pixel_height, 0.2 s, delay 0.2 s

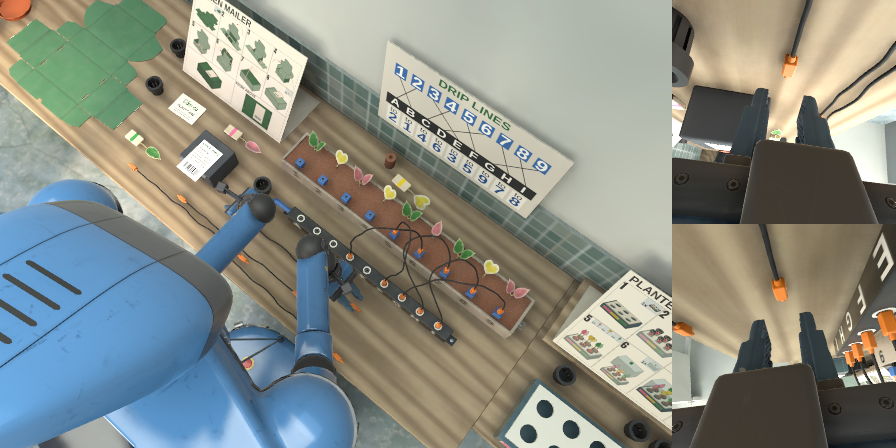R 43 1454 331, 46 80 -39, 64 0 77, 28. L -290 1454 609, -46 80 38, -64 0 -77, 28. Base. Camera 1510, 0 94 35, 100 0 0

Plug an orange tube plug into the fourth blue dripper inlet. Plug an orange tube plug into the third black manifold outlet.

R352301049498500497490 L233205049503500503490 B500500500
